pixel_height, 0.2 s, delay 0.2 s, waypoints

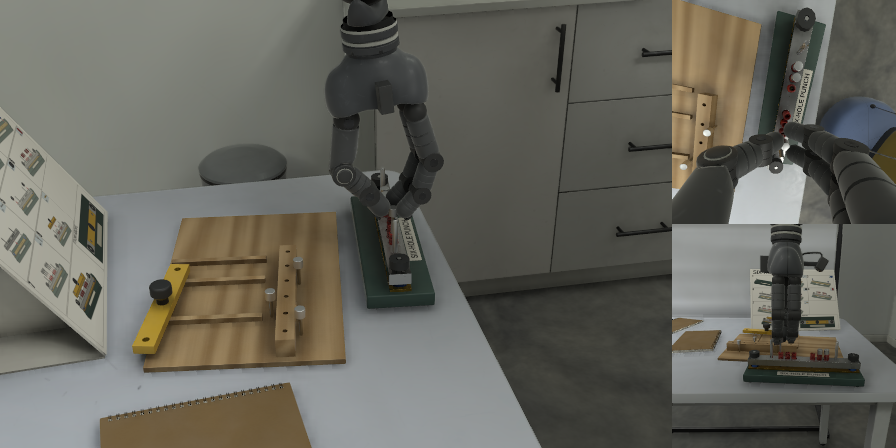R 47 454 885, 10 99 0, 98 -10 19, 1, tips 0 -12 177, 15 9 177, -15 14 179. Camera 553, -2 48 88, 100 3 0

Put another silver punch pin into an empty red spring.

R388205089500500500499t500502499i500500500m500495498
